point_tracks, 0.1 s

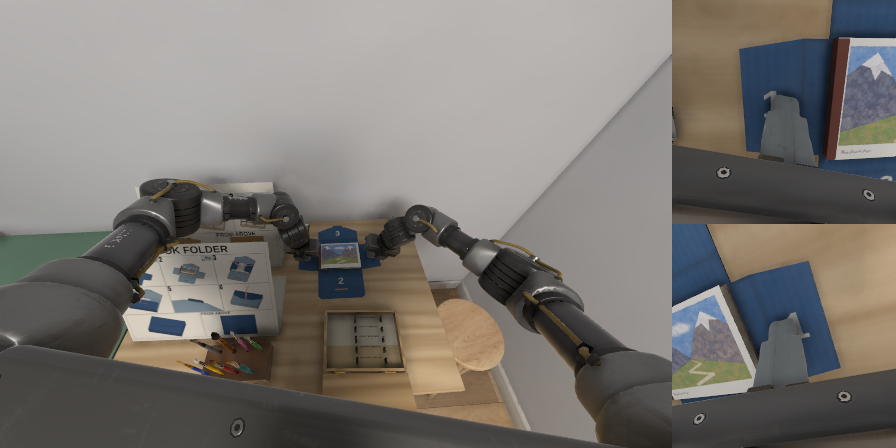R 128 111 834, -26 42 87, 95 25 17, 0. L -103 120 827, 9 48 87, 98 9 -15, 0. Base. Camera 1503, 0 -65 -76
0: (384.5, 241.8, 0.730)
1: (367.2, 252.5, 0.833)
2: (372.2, 253.7, 0.836)
10: (299.3, 242.6, 0.722)
11: (309.5, 256.2, 0.825)
12: (304.2, 255.6, 0.828)
base: (0.000, 0.000, 0.000)

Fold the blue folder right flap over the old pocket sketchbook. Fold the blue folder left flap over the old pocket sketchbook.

0: (386.1, 240.7, 0.736)
1: (368.6, 252.2, 0.837)
2: (373.6, 252.9, 0.842)
10: (301.1, 245.0, 0.719)
11: (310.9, 258.2, 0.822)
12: (305.4, 258.0, 0.824)
